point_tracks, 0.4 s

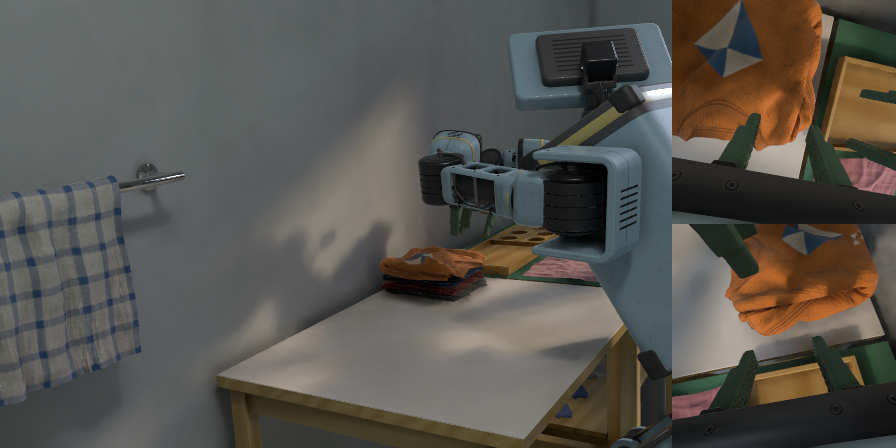R 366 19 2025, -30 87 -38, -82 -4 56, 60. L 312 7 1918, 1 92 39, 59 -32 74, 50. Base. Camera 1280, -7 -98 -18
0: (483.7, 191.4, 2.071)
1: (487.4, 231.0, 2.003)
2: (459.5, 229.6, 2.048)
10: (462.2, 180.8, 1.871)
11: (465.8, 221.4, 1.944)
12: (452.8, 230.4, 1.892)
base: (0.000, 0.000, 0.000)

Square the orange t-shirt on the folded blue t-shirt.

0: (484.0, 191.9, 2.070)
1: (487.4, 231.4, 2.002)
2: (459.6, 229.9, 2.047)
10: (463.0, 181.5, 1.876)
11: (466.3, 222.0, 1.949)
12: (454.4, 231.2, 1.896)
